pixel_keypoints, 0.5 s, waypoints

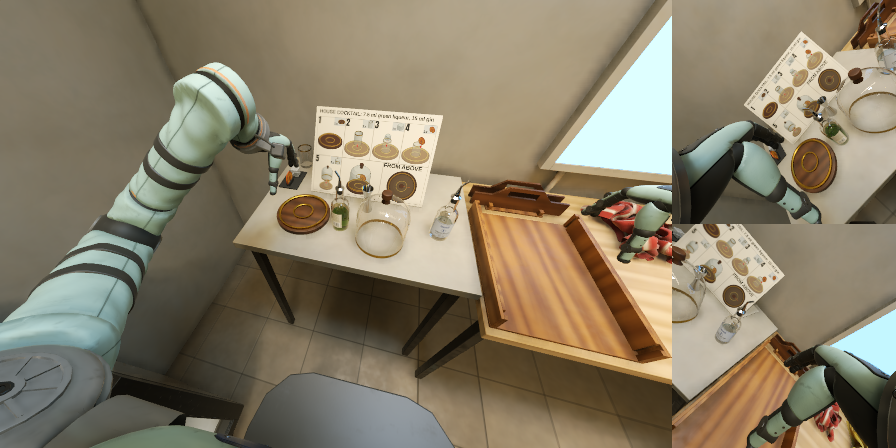R 446 13 369, 2 67 74, 22 -73 65, 81, tips 13 -10 103, 18 89 104, 3 90 105. L -110 -103 477, 0 66 75, -30 72 -63, 81, tips 13 10 103, 18 -89 104, 3 -90 105. Base. Head 12 43. Camera 566, -2 -67 -74

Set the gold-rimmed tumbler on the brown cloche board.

R839414526778541517745475517 L435343524435448519457408518 B590584438 E500500
